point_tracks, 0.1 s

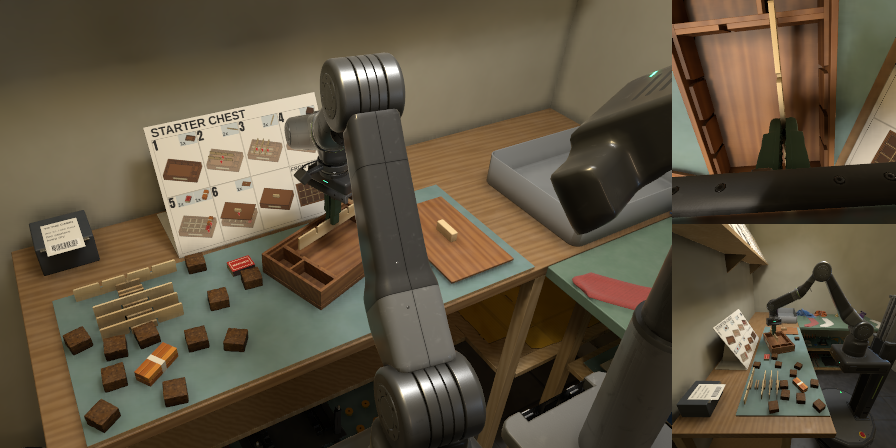R -8 -15 1342, -2 80 60, -74 -41 53, 3. Base. Camera 1741, 2 -80 -60
0: (332.6, 170.5, 1.270)
1: (335.3, 218.6, 1.336)
2: (327.6, 214.4, 1.348)
base: (0.000, 0.000, 0.000)

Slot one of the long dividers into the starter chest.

0: (335.6, 170.6, 1.272)
1: (337.9, 218.0, 1.339)
2: (331.2, 214.3, 1.350)
